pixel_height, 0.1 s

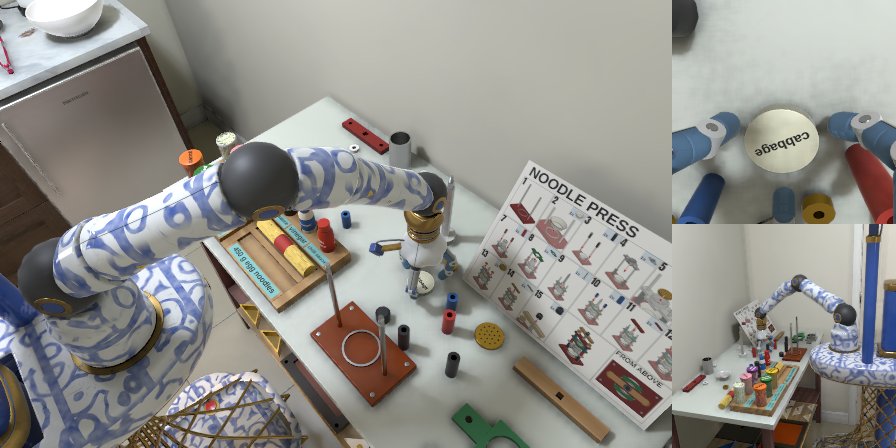R 90 851 547, 1 100 -1, 43 1 90, 70, tips 0 -43 147, 37 21 147, -37 21 147. Base. Camera 878, -8 77 64, 99 10 0

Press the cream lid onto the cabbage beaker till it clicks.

R420279017500500500499t500501500i499499500m501500500 B500500500
